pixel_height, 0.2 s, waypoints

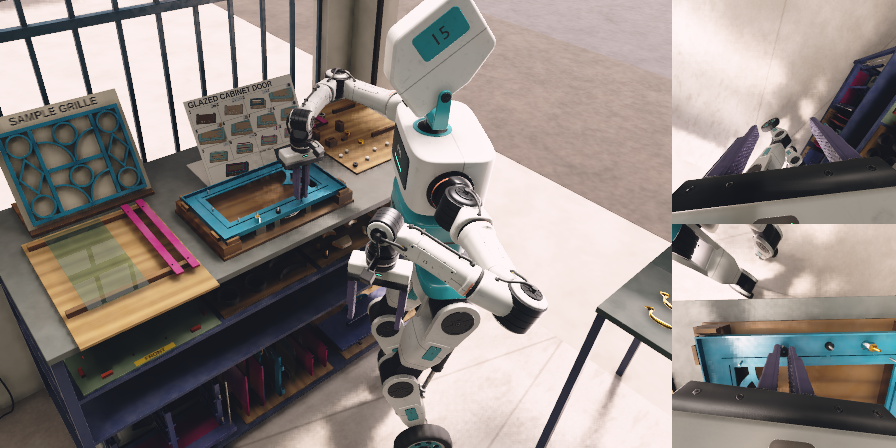R -66 1040 1484, 0 100 0, -86 0 -50, 14. L 126 954 890, 0 100 0, -96 0 26, 95. Base. Camera 1123, 3 61 79, 100 -4 0

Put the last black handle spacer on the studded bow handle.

R300194081500500500486 L373316170 B500500500
